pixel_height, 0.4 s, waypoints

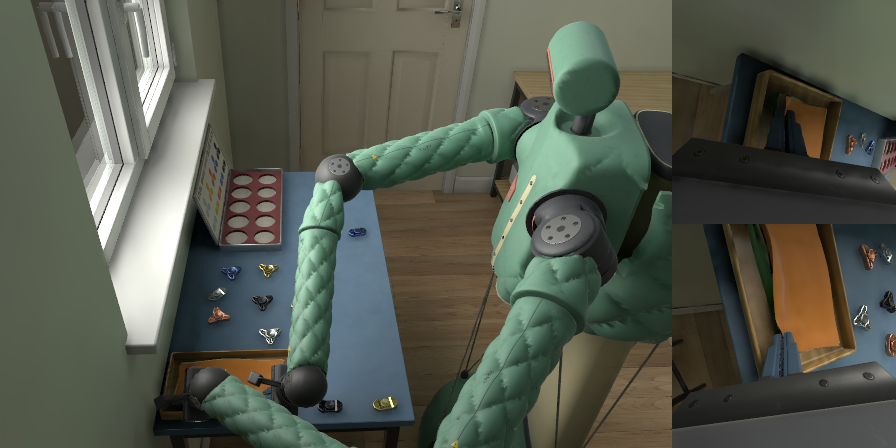R -128 1182 835, -44 79 44, -4 -50 86, 2. L -318 1180 823, -45 78 43, -5 -51 86, 2. Base. Camera 1217, 1 63 78, 100 -2 0

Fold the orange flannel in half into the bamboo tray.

R268394036500500500498 L184396038500500500501 B500500500
